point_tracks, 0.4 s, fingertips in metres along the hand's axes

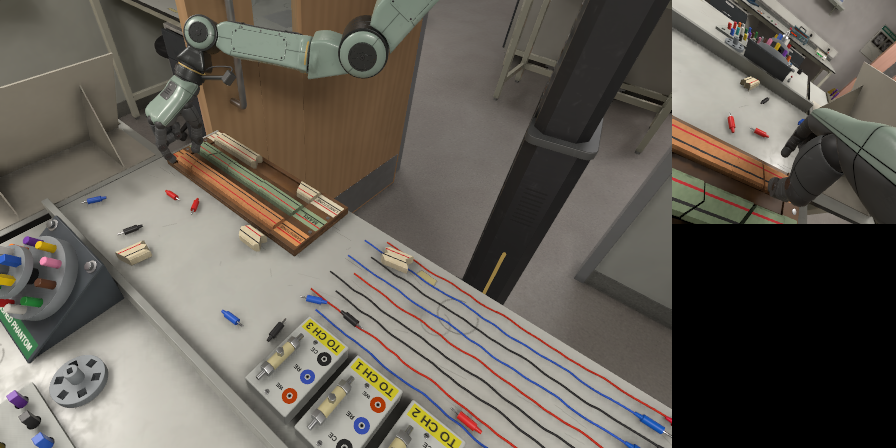R -361 -172 949, -1 71 70, -74 47 -49, 23, tips 20 27 148, 20 85 150, 8 52 81, -13 50 72. Base. Camera 637, 3 -70 -72
0: (167.9, 103.4, 0.864)
1: (190.3, 146.9, 0.959)
2: (173.5, 153.7, 0.938)
3 thumb: (0.020, 0.027, 0.148)
4 index: (0.020, 0.085, 0.150)
5 middle: (0.008, 0.052, 0.081)
6 ring: (-0.013, 0.050, 0.072)
base: (0.000, 0.000, 0.000)

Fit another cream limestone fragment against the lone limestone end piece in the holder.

0: (158.3, 107.6, 0.831)
1: (184.2, 155.8, 0.915)
2: (163.7, 160.5, 0.901)
3 thumb: (0.020, 0.025, 0.148)
4 index: (0.020, 0.087, 0.150)
5 middle: (0.008, 0.052, 0.088)
6 ring: (-0.013, 0.049, 0.079)
